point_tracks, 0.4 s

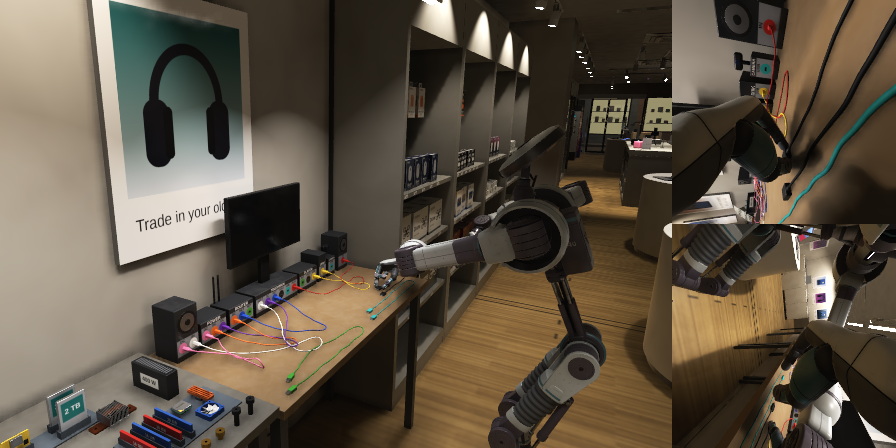R 572 185 2203, -75 66 8, 0 12 -99, 16, tips 21 33 153, 23 84 155, 9 54 92. L 213 293 2242, -44 79 -43, 86 24 -45, 4, tips 18 -39 153, 24 -75 155, 9 -54 83. Base. Camera 835, 1 -97 -24
0: (476.2, 245.6, 2.193)
1: (455.5, 261.4, 2.221)
2: (457.4, 263.0, 2.185)
3: (0.021, 0.033, 0.153)
4: (0.023, 0.084, 0.155)
5: (0.009, 0.054, 0.092)
10: (389.3, 263.6, 2.294)
11: (381.8, 285.0, 2.237)
12: (377.1, 283.4, 2.247)
13: (0.018, -0.039, 0.153)
14: (0.024, -0.075, 0.155)
15: (0.009, -0.054, 0.083)
base: (0.000, 0.000, 0.000)

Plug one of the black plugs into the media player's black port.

3: (0.021, 0.032, 0.153)
5: (0.009, 0.054, 0.093)
10: (385.3, 254.0, 2.258)
11: (373.2, 274.4, 2.214)
12: (370.0, 272.9, 2.227)
13: (0.022, -0.046, 0.152)
14: (0.025, -0.067, 0.153)
15: (0.009, -0.055, 0.080)
